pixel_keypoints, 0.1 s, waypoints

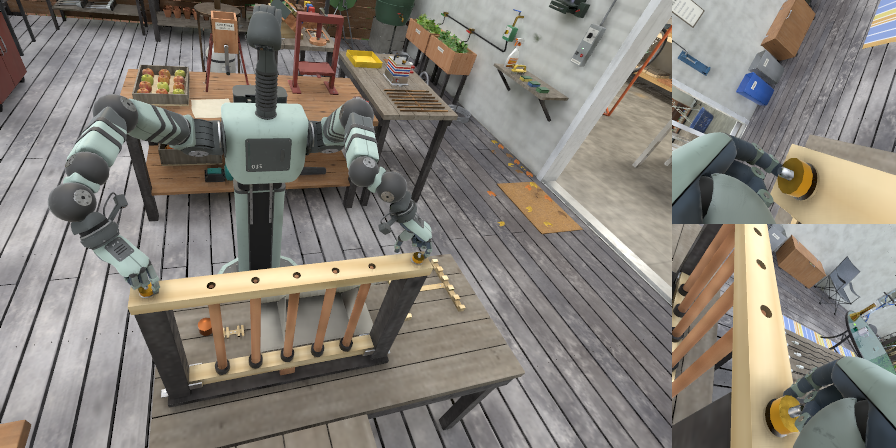R -406 119 754, -15 72 68, 89 40 -23, 41, tips 13 5 104, 11 79 105, 5 37 62, -8 34 55. L 193 72 930, -15 72 68, -98 -22 2, 39, tips 13 -5 105, 12 -77 105, 5 -36 62, -8 -34 55. Base. Camera 1814, 15 -72 -68

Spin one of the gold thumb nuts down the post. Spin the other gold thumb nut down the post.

R290525494294576493314593495t500501500i502494501m500500500r500500499 L588491496564539496583545496t500499500i500504501m500500500r500500499 B499500500
